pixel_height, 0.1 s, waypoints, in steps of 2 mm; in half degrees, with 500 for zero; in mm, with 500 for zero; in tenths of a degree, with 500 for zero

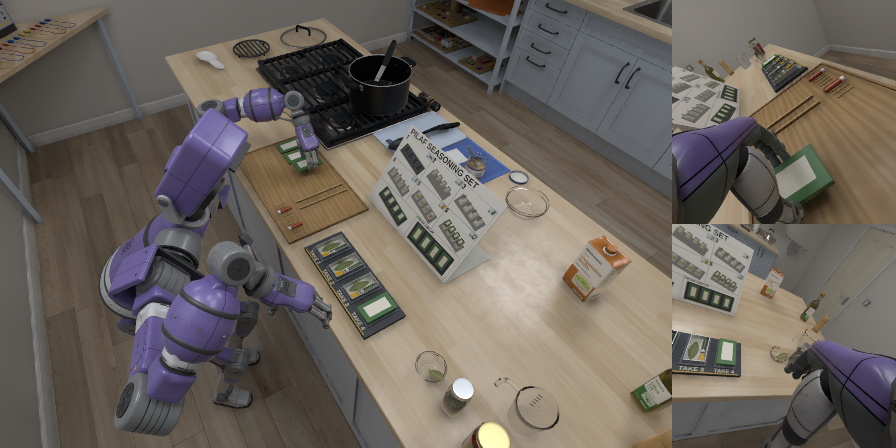R -84 783 429, 0 100 0, 100 0 -5, 96, tips 15 -12 123, 21 106 124, 4 106 125, -13 107 122. L -112 990 1170, 1 100 0, -49 1 87, 51, tips 15 -13 124, 24 -79 125, 7 -79 125, -10 -41 59. Base. Camera 1953, 0 75 66, 100 0 0

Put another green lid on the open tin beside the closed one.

R298312585 L310165490500500501486t502475496i499513498m500513497r500500498 B500500500
